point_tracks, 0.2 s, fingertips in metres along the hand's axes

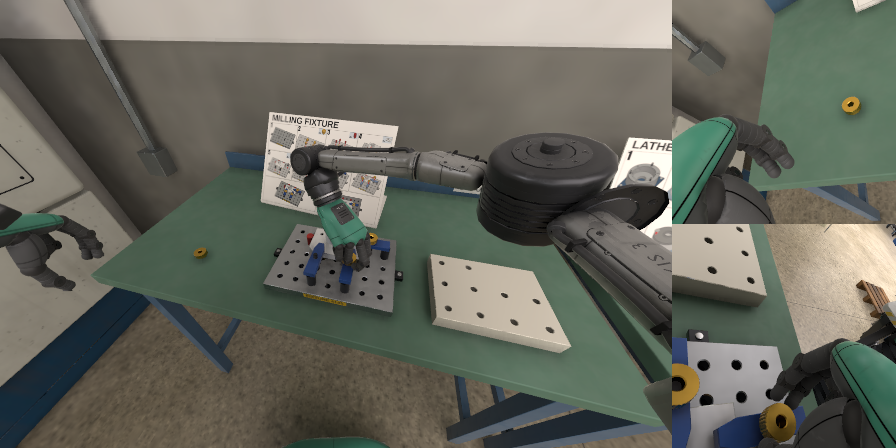R 32 71 498, 0 76 65, 63 50 -59, 32, tips 15 23 124, 24 70 125, 7 70 125, -10 40 66, -21 39 60. L -431 72 375, 0 75 66, 20 65 -74, 50, tips 15 -15 125, 23 -79 126, 6 -79 125, -10 -40 66, -21 -39 60. Base. Head -2 35. Camera 472, 0 -75 -66
0: (351.7, 212.6, 0.420)
1: (341.7, 248.5, 0.514)
2: (357.2, 262.1, 0.483)
3 thumb: (0.015, 0.023, 0.124)
4 index: (0.024, 0.070, 0.125)
5 middle: (0.007, 0.070, 0.125)
6 ring: (-0.010, 0.040, 0.066)
7 little: (-0.021, 0.039, 0.060)
10: (8.6, 209.2, 0.296)
11: (63.3, 283.6, 0.349)
12: (90.1, 250.7, 0.400)
13 thumb: (0.015, -0.015, 0.125)
14 index: (0.023, -0.079, 0.126)
15 middle: (0.006, -0.079, 0.125)
16 ring: (-0.010, -0.040, 0.066)
17 little: (-0.021, -0.039, 0.060)
base: (0.000, 0.000, 0.000)
head: (-0.028, 0.619)

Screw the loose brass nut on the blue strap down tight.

0: (351.7, 213.0, 0.420)
1: (342.9, 249.5, 0.512)
2: (355.8, 261.8, 0.484)
3 thumb: (0.015, 0.027, 0.124)
4 index: (0.024, 0.065, 0.125)
5 middle: (0.007, 0.066, 0.125)
10: (8.6, 209.4, 0.296)
11: (63.3, 283.7, 0.349)
12: (90.1, 250.8, 0.400)
13 thumb: (0.015, -0.014, 0.125)
15 middle: (0.006, -0.080, 0.126)
